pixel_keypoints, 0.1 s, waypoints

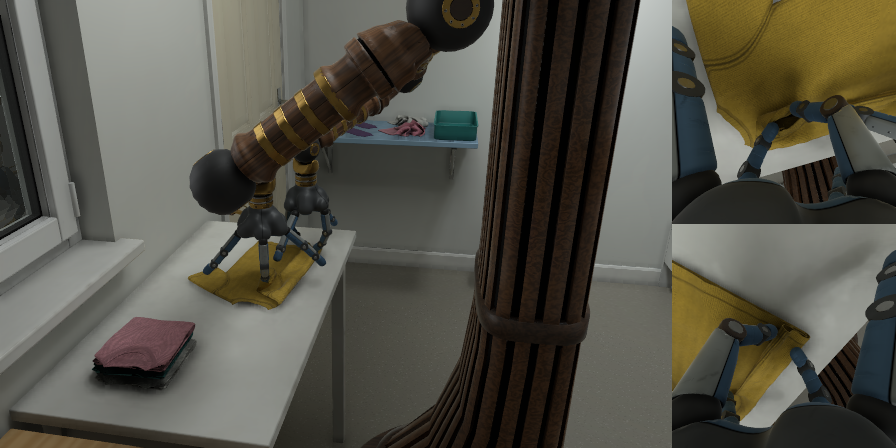R -80 56 1679, 1 93 38, 86 19 -48, 34, tips 0 -27 179, 143 0 160, 0 27 179, -146 0 158. L -181 120 1493, 1 93 38, -13 -37 92, 31, tips 0 25 179, 142 0 161, 0 -25 179, -146 0 158. Base. Camera 1521, -1 -92 -38

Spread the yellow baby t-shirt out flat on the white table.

R469469501463525499477529502t500501500i502500498m500500500r500500500 L425503500427561502428576498t500500500i504500496m500499500r500500500 B500499500
